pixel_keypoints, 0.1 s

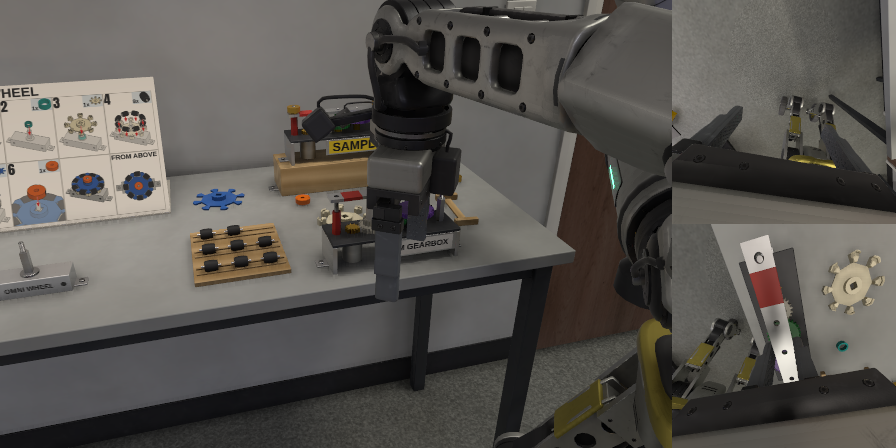R 98 -63 1004, 1 89 46, -26 -44 86, 26. L 67 31 558, 1 89 46, 34 -43 83, 110. Base. Camera 542, 0 -89 -46

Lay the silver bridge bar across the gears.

R556357504557459508550447500 B500500500
